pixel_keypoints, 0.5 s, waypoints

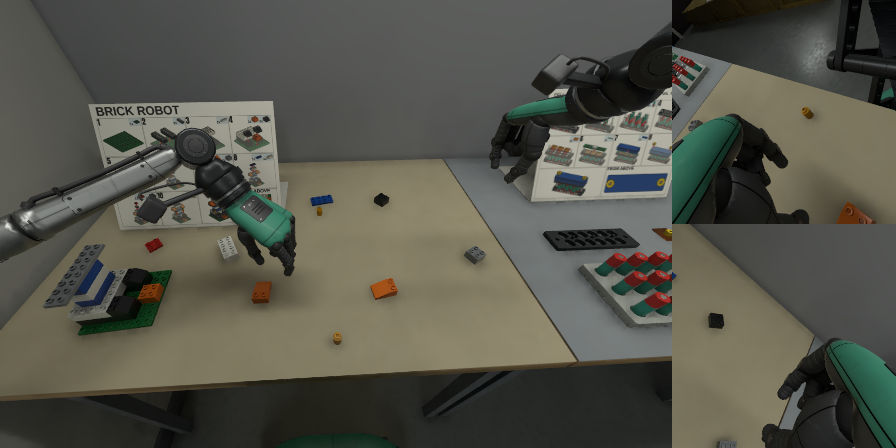R 290 -96 442, 0 71 70, -13 -70 70, 15, tips 15 26 124, 15 68 126, 6 44 75, -10 40 66, -21 39 60. L -114 74 462, 0 72 70, -91 -29 30, 28, tips 15 -17 124, 15 -77 126, 6 -43 74, -10 -40 66, -21 -39 60. Base. Head -2 40. Camera 486, 0 -71 -71

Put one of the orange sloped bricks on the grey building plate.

R704305500672425496658407504t500500500i500500500m500500501r500501500l500500500 L518502564507554571524583537t500500500m500500500r500499500l500500499 B500500500
